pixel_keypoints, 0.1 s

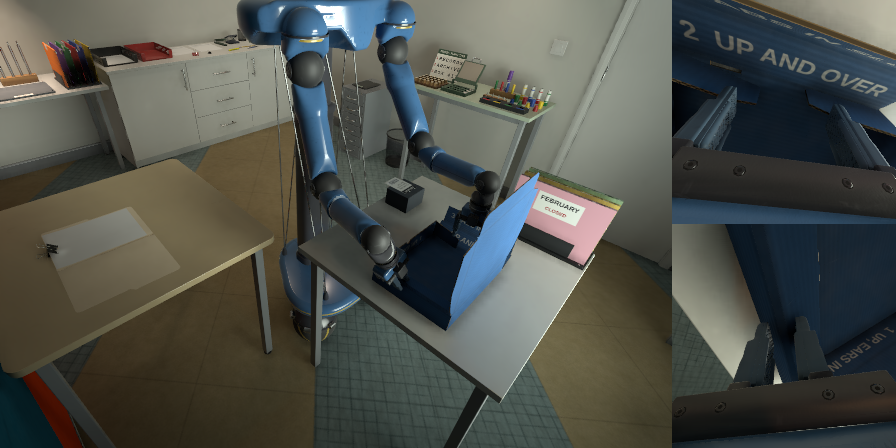R 193 171 1089, 41 59 70, 64 -73 24, 24. L 466 49 1278, -5 80 60, 79 40 -47, 91. Base. Camera 856, 5 -80 -60

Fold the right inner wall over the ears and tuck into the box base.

R555550521559597507570579516 L639481506646533504614512508
